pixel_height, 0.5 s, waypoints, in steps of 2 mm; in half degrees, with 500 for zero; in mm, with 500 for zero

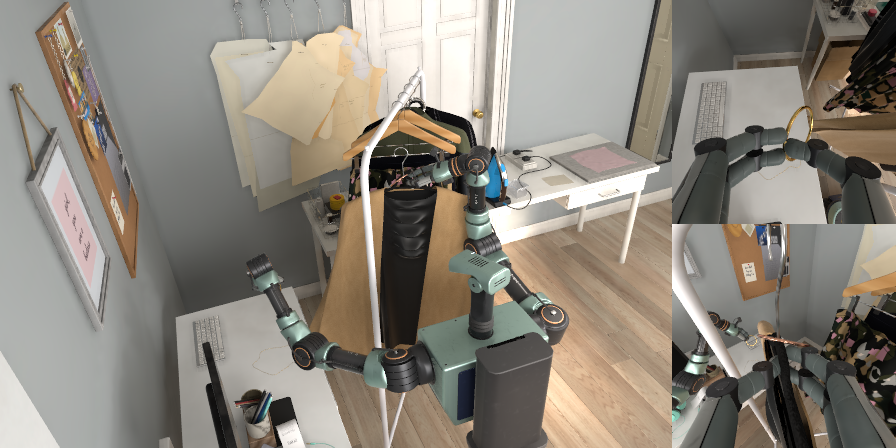R 162 837 1551, -84 41 36, 39 -1 92, 0, tips 0 -7 143, 12 8 147, -12 3 144. L -372 1199 1519, -8 81 58, 99 0 14, 0, tips 0 9 129, 12 -5 131, -12 -6 131. Camera 1545, -5 53 84, 99 10 0

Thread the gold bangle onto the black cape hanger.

R411180355500500500500t500520488i500485494m500482489 L271253232526513514500t500494497i500505497m500506497
